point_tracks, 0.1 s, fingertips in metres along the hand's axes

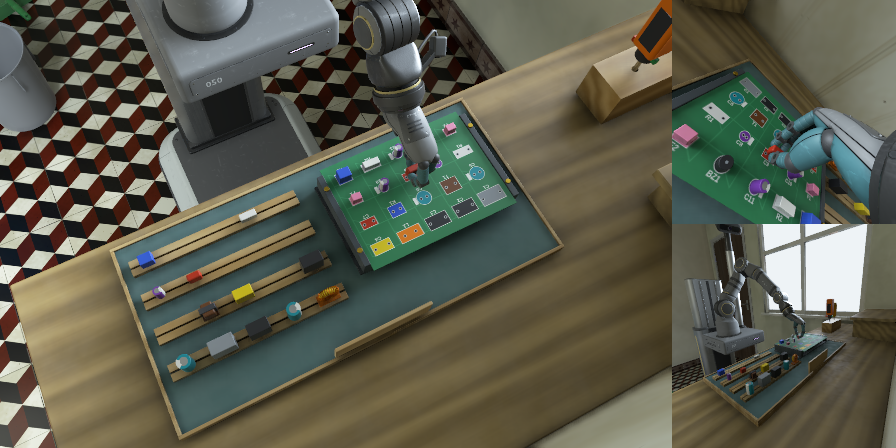R 111 -79 824, -1 38 92, 38 85 -35, 6, tips 13 29 105, 21 47 106, 6 49 105. Base. Camera 796, 1 -38 -92
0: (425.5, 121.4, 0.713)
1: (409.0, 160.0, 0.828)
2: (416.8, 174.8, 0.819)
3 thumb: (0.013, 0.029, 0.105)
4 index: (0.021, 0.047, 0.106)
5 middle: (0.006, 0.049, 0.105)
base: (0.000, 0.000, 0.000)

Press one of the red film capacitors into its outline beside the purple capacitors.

0: (425.7, 123.4, 0.717)
1: (410.0, 163.2, 0.831)
2: (416.1, 174.7, 0.824)
3 thumb: (0.015, 0.044, 0.100)
4 index: (0.018, 0.039, 0.103)
5 middle: (0.005, 0.043, 0.102)
